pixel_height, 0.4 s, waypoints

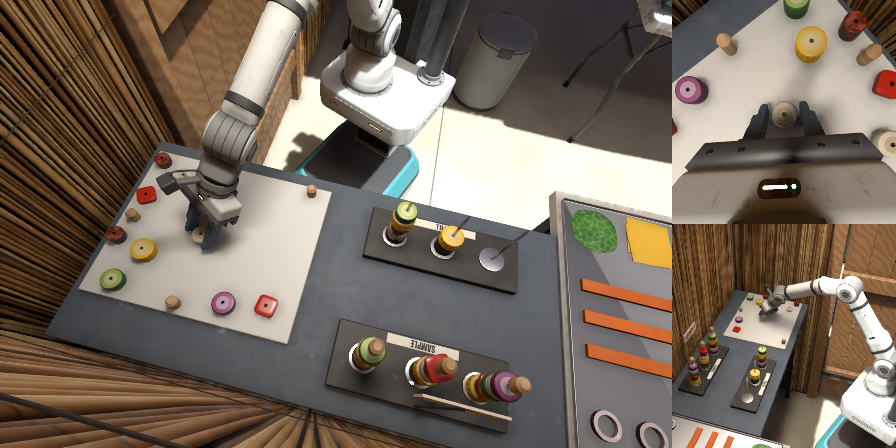R -227 635 288, -39 85 -36, -69 0 73, 44. Camera 665, 6 89 45, 100 -6 0

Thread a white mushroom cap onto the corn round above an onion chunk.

R199234028500500500491
